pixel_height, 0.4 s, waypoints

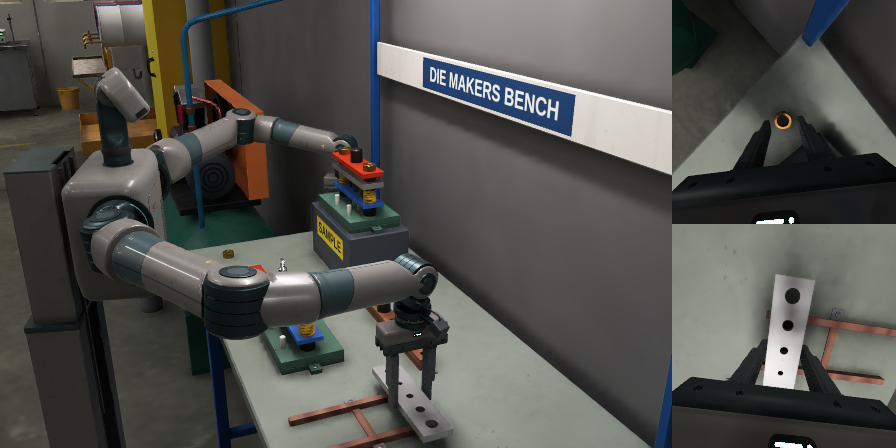R 125 791 1100, -1 100 0, -94 0 -34, 60. L 13 793 2029, 0 100 0, 96 0 -27, 49. Base. Camera 832, -1 36 93, 100 2 0

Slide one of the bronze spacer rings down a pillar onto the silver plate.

R390341128500500499490 L344224040500500500500 B500500500
